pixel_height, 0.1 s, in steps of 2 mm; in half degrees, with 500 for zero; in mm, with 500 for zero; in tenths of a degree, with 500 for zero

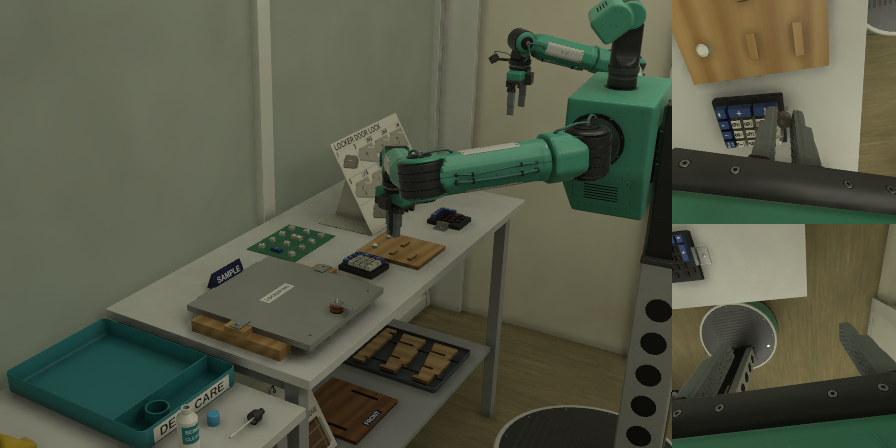R 571 700 2651, -1 100 0, 46 1 89, 110. L 157 916 2151, 0 100 1, 62 1 -79, 14. Base. Camera 1887, 0 38 92, 100 0 0

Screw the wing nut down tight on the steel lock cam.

R515106594 L384238487499483500495 B500500500
